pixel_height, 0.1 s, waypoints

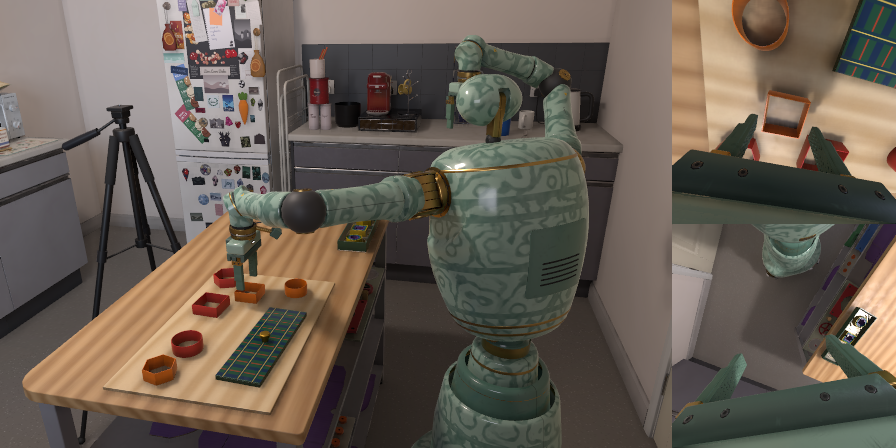R 394 301 1624, 0 100 0, -89 0 -46, 110. L -243 633 1245, -1 100 0, -27 0 -96, 71. Base. Camera 695, -1 36 93, 100 2 0

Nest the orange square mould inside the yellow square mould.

R465122394500500500500 L247286039 B500500500
